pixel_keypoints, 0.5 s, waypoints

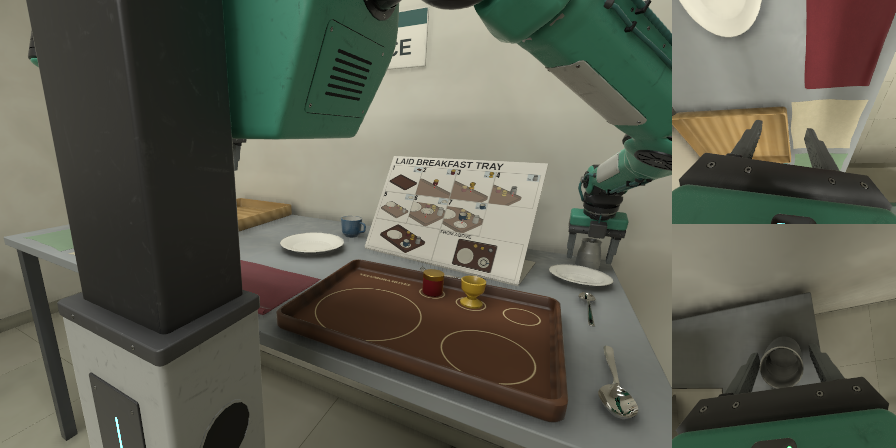R 653 81 901, 14 88 46, 86 13 -50, 72. L -319 -162 984, -18 89 42, -71 17 -68, 62. Base. Camera 335, 0 -97 -25

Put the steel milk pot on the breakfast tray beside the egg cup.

R760484500731542498770550502 L389349500
